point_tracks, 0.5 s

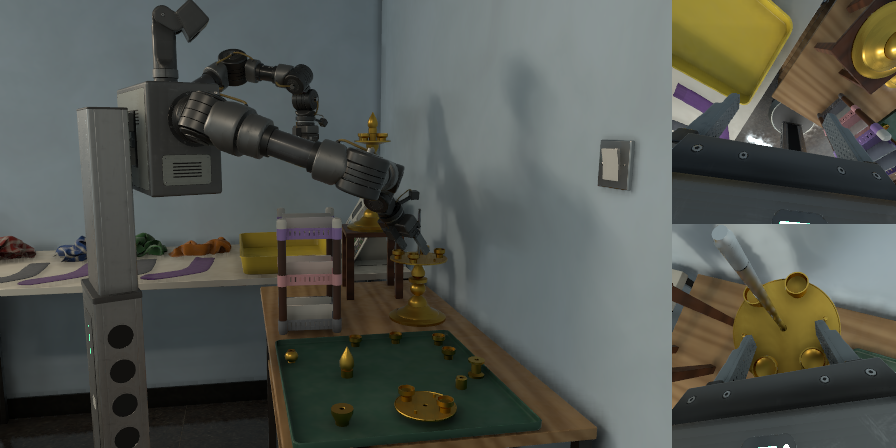R 221 66 1640, 51 69 51, 62 13 -78, 78. L -106 -222 2017, 0 99 16, 51 14 -85, 110. Base. Camera 545, 0 -99 -16
0: (393.6, 216.9, 1.578)
1: (400.6, 243.7, 1.678)
2: (425.6, 249.1, 1.601)
10: (304.6, 124.7, 1.998)
11: (313.7, 160.3, 1.962)
12: (296.4, 158.7, 2.072)
base: (0.000, 0.000, 0.000)

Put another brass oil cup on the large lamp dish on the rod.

0: (381.8, 222.8, 1.489)
1: (388.7, 251.0, 1.583)
2: (409.7, 254.6, 1.537)
10: (304.4, 124.5, 1.997)
11: (313.5, 160.2, 1.961)
12: (296.2, 158.5, 2.072)
